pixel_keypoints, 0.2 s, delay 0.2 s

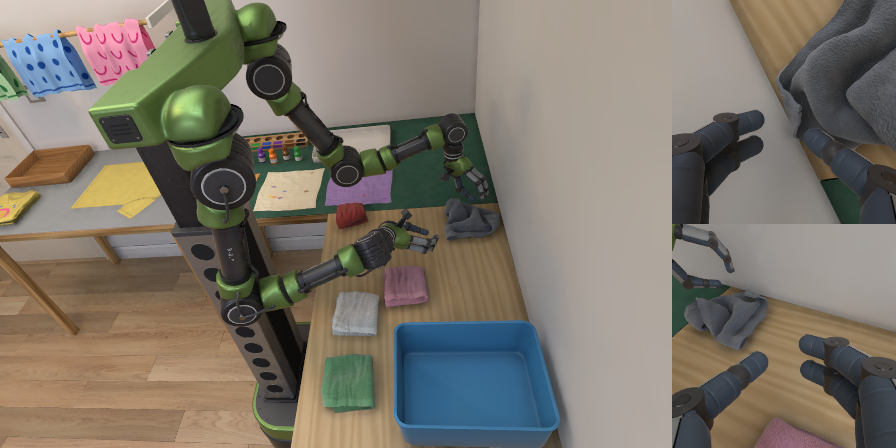R 257 35 1248, 87 4 48, 39 54 -74, 25, tips 0 -21 145, 12 20 147, -12 20 147. L 452 -90 1431, 56 83 7, -37 17 91, 32, tips 0 25 145, 12 -24 147, -12 -24 147. Base. Camera 1062, -17 -73 -66

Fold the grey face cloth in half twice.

R556515500585510503596525498t500499500i500500500m500500501 L632410502641463505650460496t500501500i500499500m500499500 B500500500
